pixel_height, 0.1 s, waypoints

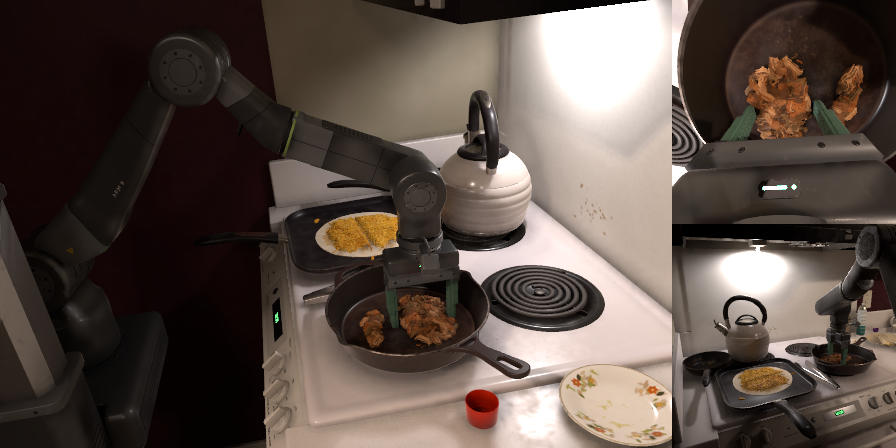R 87 528 733, 0 100 0, -99 0 -12, 84. Camera 557, -5 43 90, 99 10 0

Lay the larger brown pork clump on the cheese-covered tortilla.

R422314027500500499460
